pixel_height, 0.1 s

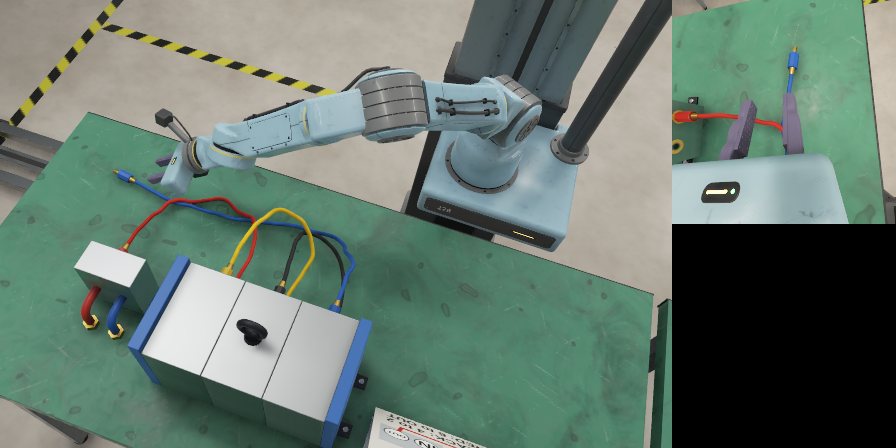R -289 962 714, -81 56 18, 22 1 98, 32. Base. Camera 1069, 5 85 52, 100 -6 0

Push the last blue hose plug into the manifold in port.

R149158089500519502500 B500500500
